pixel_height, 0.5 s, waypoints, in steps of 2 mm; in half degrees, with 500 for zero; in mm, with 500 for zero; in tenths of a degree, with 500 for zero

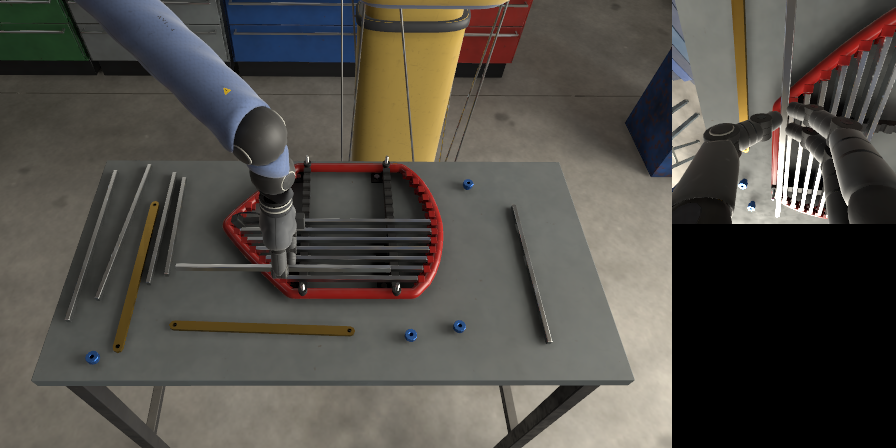R -100 922 565, 0 100 -8, 1 8 100, 4, tips 0 -13 176, 15 13 178, -15 13 177. Base. Camera 1881, 1 81 59, 100 -1 0

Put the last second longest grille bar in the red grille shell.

R330200475493499499496t500527486i500478489m500479490 B500500500
